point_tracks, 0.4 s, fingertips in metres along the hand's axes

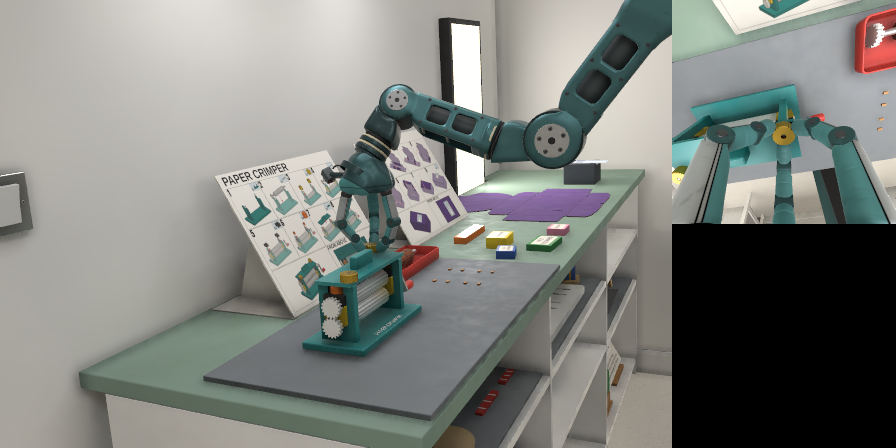R 63 34 1254, 8 98 19, 95 -14 30, 22, tips 0 -20 151, 16 9 151, -16 9 151. Base. Camera 1277, -7 -98 -19
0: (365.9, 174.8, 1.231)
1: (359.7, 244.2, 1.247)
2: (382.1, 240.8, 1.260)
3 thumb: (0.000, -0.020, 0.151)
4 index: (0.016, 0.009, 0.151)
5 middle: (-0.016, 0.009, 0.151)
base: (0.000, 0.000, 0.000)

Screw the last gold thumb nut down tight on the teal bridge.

0: (366.5, 174.1, 1.230)
1: (358.5, 242.7, 1.253)
2: (383.2, 240.9, 1.253)
3 thumb: (0.000, -0.022, 0.151)
4 index: (0.017, 0.010, 0.152)
5 middle: (-0.018, 0.010, 0.151)
